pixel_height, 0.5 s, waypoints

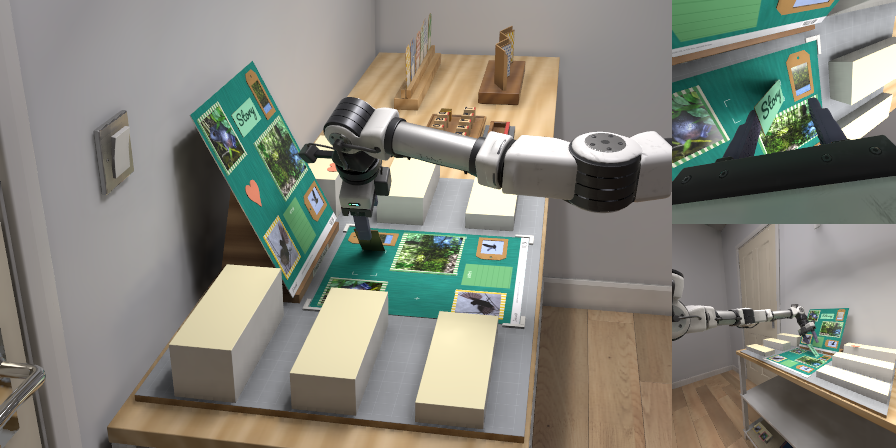R 33 652 1488, 11 86 49, 19 -50 84, 59. Base. Camera 746, -1 41 91, 100 3 0

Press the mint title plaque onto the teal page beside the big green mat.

R367220087493500502506 B500500500
